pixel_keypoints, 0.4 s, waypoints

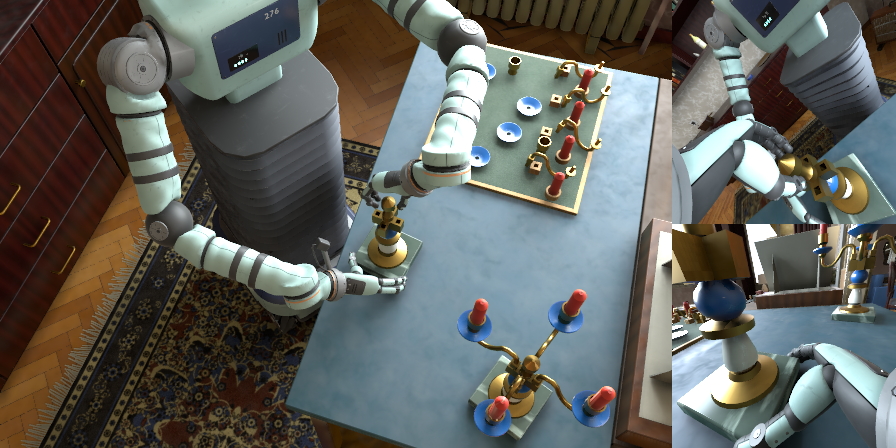R 90 97 1374, 40 -28 87, 88 39 -27, 81, tips 21 -23 96, 19 97 99, 7 97 102. L 98 -40 1217, 6 50 87, 96 19 -18, 32, tips 13 -16 105, 20 -61 105, 5 -61 105. Base. Camera 1258, -6 -50 -87

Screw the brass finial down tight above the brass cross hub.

R521599502520554502563582502t489509504i498475506m500483503 L551413500566466503535469497t500501500i500499500m500499500 B500500500
